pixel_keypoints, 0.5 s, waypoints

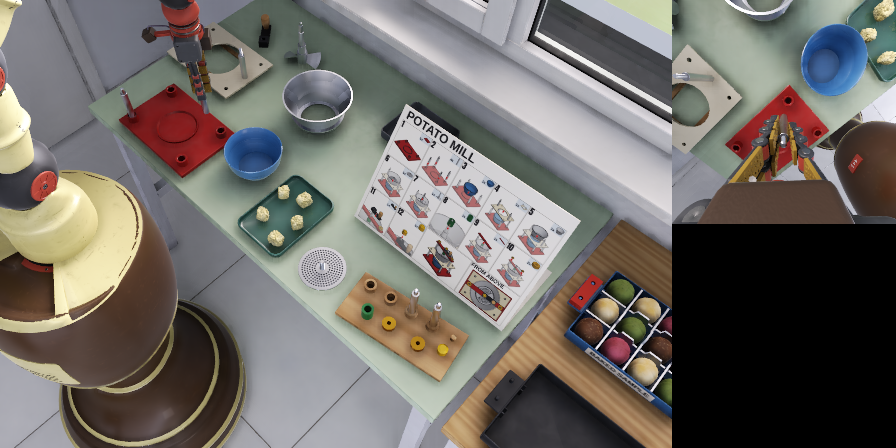R -316 -315 1483, 0 55 84, 10 83 -55, 14. Base. Camera 1254, 0 -53 -85

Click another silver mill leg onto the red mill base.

R321201552333254547331265551 B500500500
